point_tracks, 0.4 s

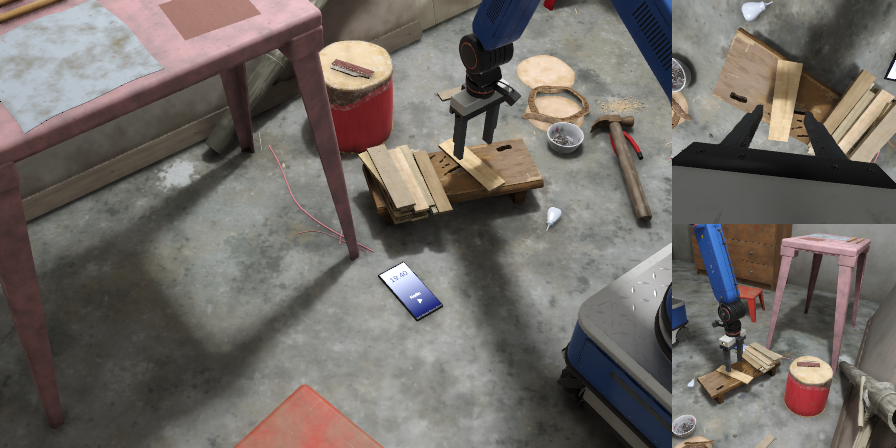R 316 -181 2023, 2 66 75, -82 44 -36, 76. Camera 1556, -1 -66 -75
0: (477.5, 104.6, 1.932)
1: (488.1, 135.8, 2.040)
2: (456.0, 152.8, 2.005)

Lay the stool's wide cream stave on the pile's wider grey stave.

0: (476.9, 107.3, 1.940)
1: (487.0, 138.7, 2.046)
2: (456.2, 154.8, 2.013)
